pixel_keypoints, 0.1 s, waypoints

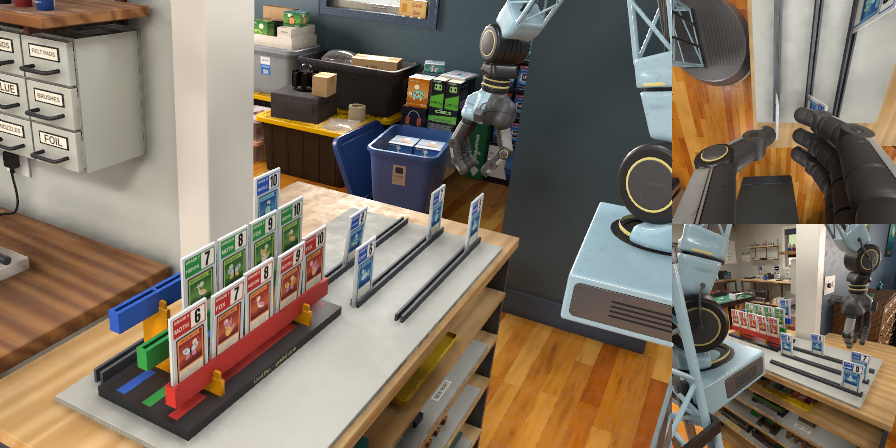R 328 -139 1628, -12 89 43, -85 -32 41, 22, tips 0 -23 175, 30 22 178, 0 22 178, -30 22 178. Base. Camera 743, 5 -91 -40

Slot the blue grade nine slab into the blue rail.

R654367518652442517633434519t500500500i500500500m500500500r500500500 B501500500
